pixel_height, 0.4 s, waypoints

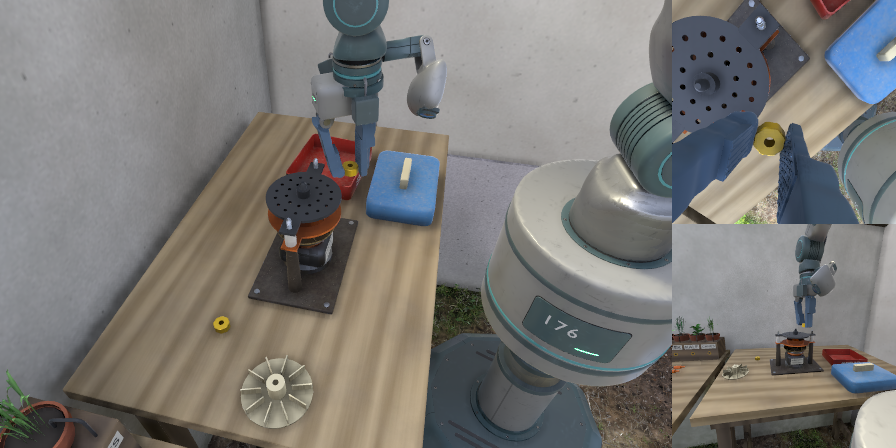R 34 408 557, 4 100 2, 96 -4 27, 24. Base. Camera 620, 0 69 72, 100 0 0

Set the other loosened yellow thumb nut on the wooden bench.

R388226139499577500476 B500500500
